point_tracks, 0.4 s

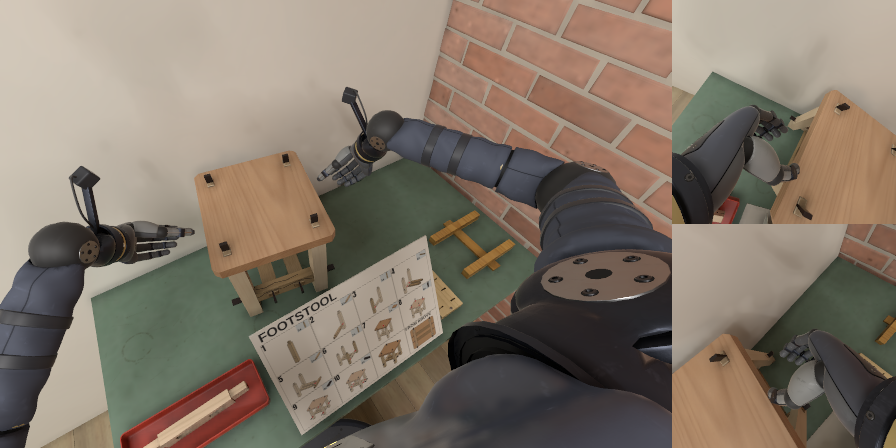R -18 -121 769, -74 47 48, 40 -27 88, 54, tips 15 12 124, 21 81 126, 4 82 125, -13 82 121, -28 84 109. L -320 16 645, 65 -2 76, 76 -1 -65, 54, tips 15 -13 124, 21 -81 125, 4 -82 125, -12 -82 121, -28 -84 109. Base. Head -32 52. Camera 834, 0 -62 -79
0: (366.5, 144.3, 0.712)
1: (321.1, 175.5, 0.737)
2: (333.9, 171.5, 0.802)
3: (0.015, 0.012, 0.124)
4: (0.021, 0.081, 0.126)
5: (0.004, 0.082, 0.125)
6: (-0.013, 0.082, 0.121)
7: (-0.028, 0.084, 0.109)
10: (107.8, 233.3, 0.553)
11: (186.3, 230.9, 0.621)
12: (170.5, 230.6, 0.669)
13: (0.015, -0.013, 0.124)
14: (0.021, -0.081, 0.125)
15: (0.004, -0.082, 0.125)
16: (-0.012, -0.082, 0.121)
17: (-0.028, -0.084, 0.109)
base: (0.000, 0.000, 0.000)
head: (-0.555, 0.907)

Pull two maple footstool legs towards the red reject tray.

0: (364.8, 153.7, 0.763)
1: (323.8, 185.0, 0.784)
2: (330.2, 174.4, 0.848)
10: (114.3, 252.2, 0.574)
11: (190.1, 252.3, 0.632)
12: (177.9, 240.8, 0.683)
13: (0.015, -0.012, 0.124)
